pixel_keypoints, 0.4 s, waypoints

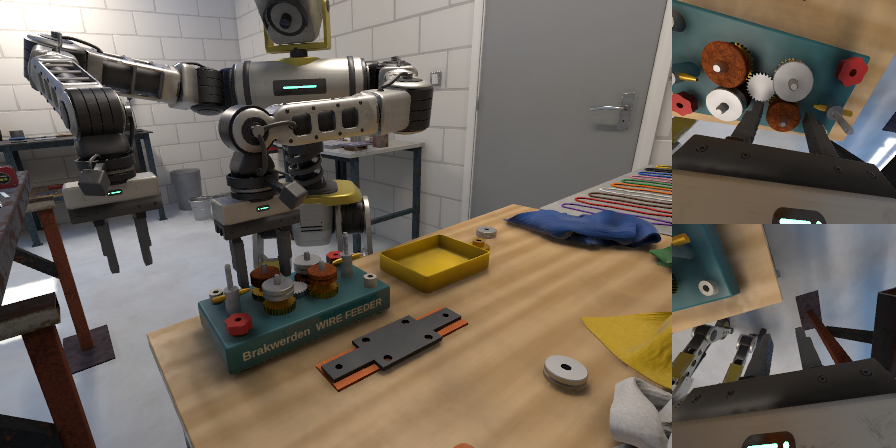R -303 53 555, 5 94 33, -84 22 -50, 33. L -106 73 559, 5 94 33, -83 22 -51, 56. Base. Camera 327, -5 -95 -32

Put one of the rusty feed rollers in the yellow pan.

R276433500315545500276559500 L419447497411572506444558486 B500500500
